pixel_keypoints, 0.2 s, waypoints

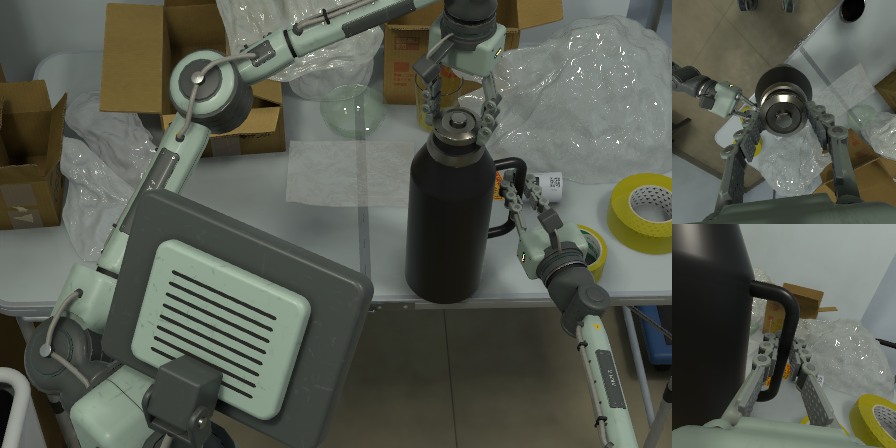R 262 -62 1610, -28 -73 63, 96 -22 17, 11. L 164 -137 1462, 1 65 76, -86 -38 34, 63. Camera 1356, -1 -65 -76

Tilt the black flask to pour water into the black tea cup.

R710525500671438501684433499 L628243500596335497645357503
